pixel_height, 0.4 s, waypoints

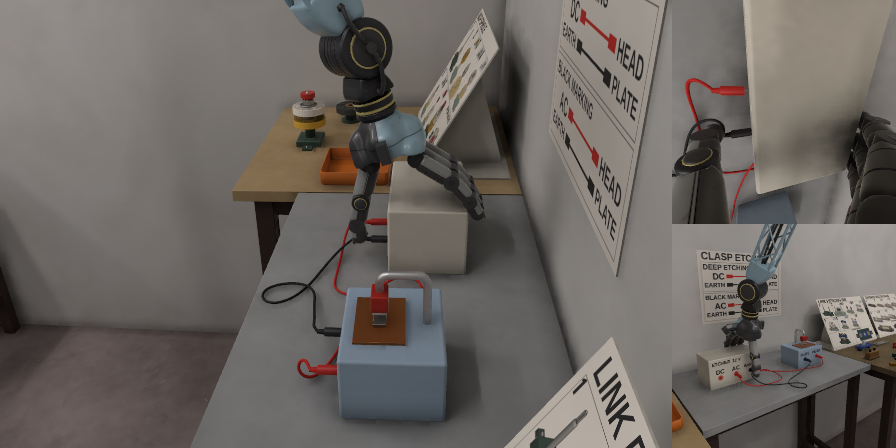R 100 469 907, 30 95 -4, 94 -30 -13, 152, tips 0 -93 175, 30 97 174, 0 98 173, -30 98 173. Camera 547, -2 46 89, 100 5 0

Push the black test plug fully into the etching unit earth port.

R410219074499499499500t500479486i500513490m500513490r500513491
